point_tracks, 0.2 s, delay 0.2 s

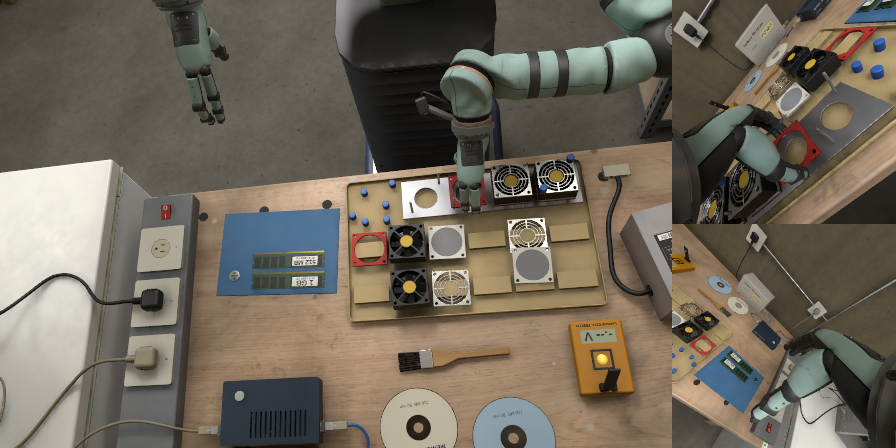R -155 -185 838, 20 38 90, -3 92 -38, 81, tips 13 -10 103, 18 89 104, 3 90 105. L 224 -60 1072, 18 39 90, -1 -92 40, 54, tips 13 -7 105, 18 -73 105, 3 -74 105. Camera 1900, -20 -38 -90
0: (180.8, 24.6, 0.729)
1: (222.5, 53.3, 0.857)
2: (214.7, 116.6, 0.819)
3: (0.013, -0.010, 0.103)
4: (0.018, 0.089, 0.104)
5: (0.003, 0.090, 0.105)
10: (466.9, 153.7, 0.964)
11: (464.0, 168.8, 1.087)
12: (468.2, 207.8, 1.057)
13: (0.013, -0.007, 0.105)
14: (0.018, -0.073, 0.105)
15: (0.003, -0.074, 0.105)

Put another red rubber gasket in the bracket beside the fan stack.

0: (180.9, 24.6, 0.729)
1: (222.5, 53.4, 0.857)
2: (214.7, 116.7, 0.819)
10: (467.5, 155.1, 0.971)
11: (464.7, 174.1, 1.091)
12: (468.1, 205.2, 1.067)
13: (0.013, -0.018, 0.104)
14: (0.018, -0.065, 0.105)
15: (0.003, -0.070, 0.105)
